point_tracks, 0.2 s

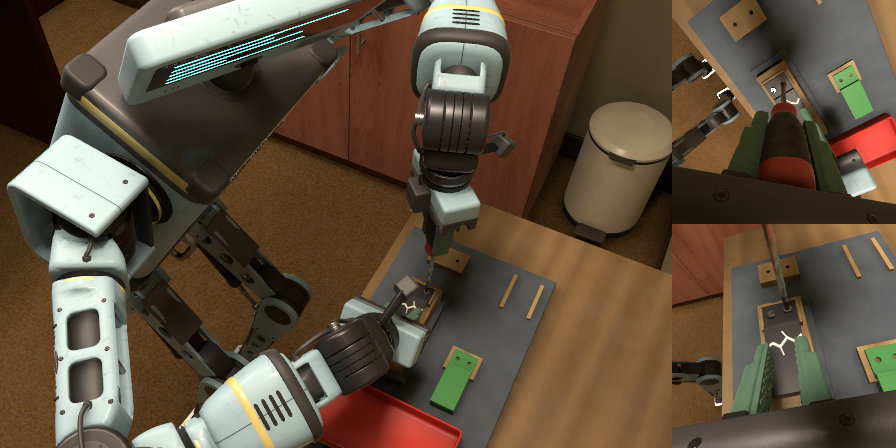R 100 128 1048, 40 -15 91, 87 37 -32, 20. L 135 16 982, 0 64 77, 28 74 -61, 29. Base. Camera 1821, 0 -64 -77
0: (375.8, 334.7, 0.940)
1: (391.9, 305.4, 1.055)
2: (416.9, 316.8, 1.042)
10: (445.2, 174.2, 0.889)
11: (441.3, 248.7, 0.967)
12: (428.3, 221.7, 0.997)
base: (0.000, 0.000, 0.000)

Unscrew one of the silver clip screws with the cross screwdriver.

0: (376.1, 335.8, 0.941)
1: (391.9, 306.9, 1.057)
2: (417.0, 318.2, 1.044)
10: (445.8, 176.5, 0.892)
11: (440.9, 240.7, 0.980)
12: (429.6, 232.5, 0.989)
